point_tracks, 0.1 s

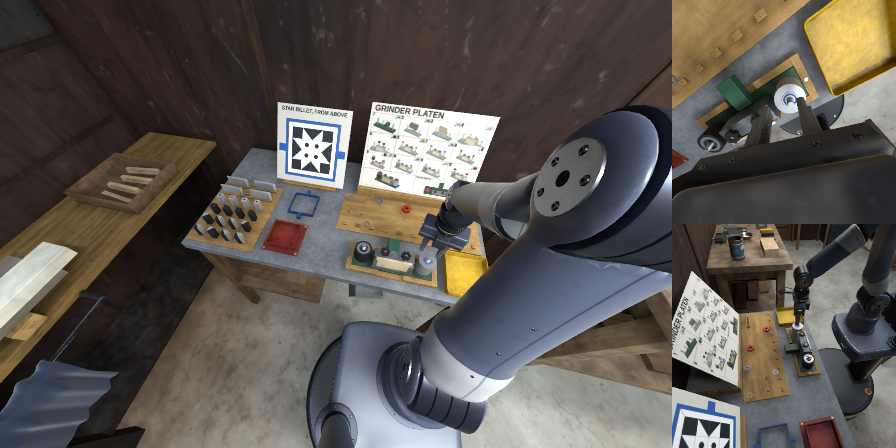R 280 77 659, 0 58 81, 88 38 -28, 37. Base. Camera 703, 0 -59 -81
0: (446.5, 225.6, 0.562)
1: (420.5, 245.1, 0.667)
2: (439.9, 253.1, 0.651)
base: (0.000, 0.000, 0.000)

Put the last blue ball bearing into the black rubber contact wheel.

0: (437.0, 214.1, 0.584)
1: (413.3, 234.9, 0.689)
2: (432.0, 242.0, 0.674)
